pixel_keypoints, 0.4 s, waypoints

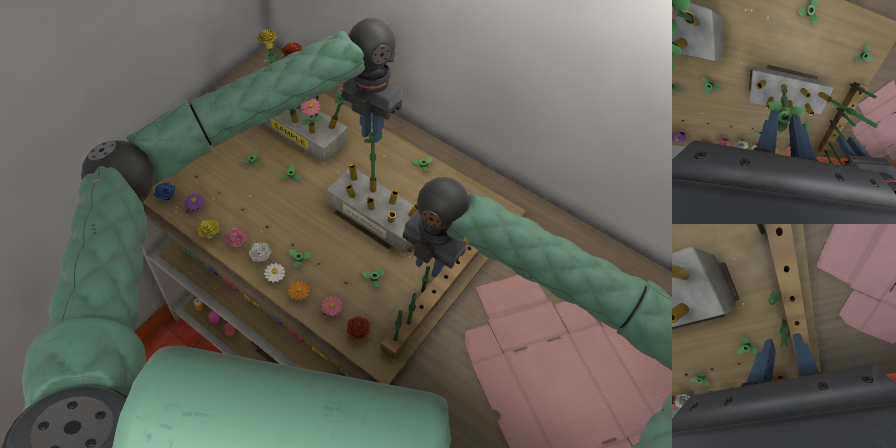R 183 81 1271, 0 57 82, 78 52 -36, 27. L 73 -186 1313, 4 67 74, 78 45 -45, 17. Base. Camera 2017, 0 -56 -83

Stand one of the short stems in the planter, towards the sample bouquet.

R598518514580557513600576513 L534313523541387522528379520 B500500500
